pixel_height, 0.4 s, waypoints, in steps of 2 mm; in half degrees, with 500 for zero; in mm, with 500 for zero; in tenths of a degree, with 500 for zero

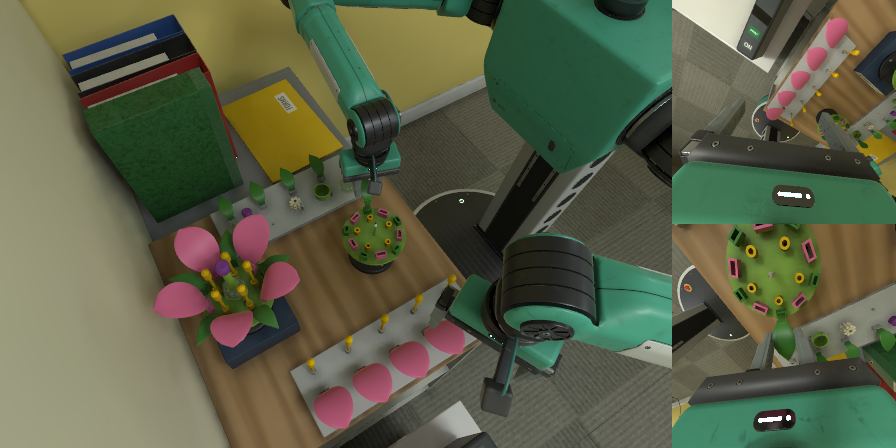R 59 763 520, -1 100 2, -98 0 -21, 30. L 179 558 138, 0 100 1, -82 0 58, 110. Base. Camera 1716, -1 87 50, 100 1 0

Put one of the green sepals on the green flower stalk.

R365191472500500500490 L478344579 B500500500
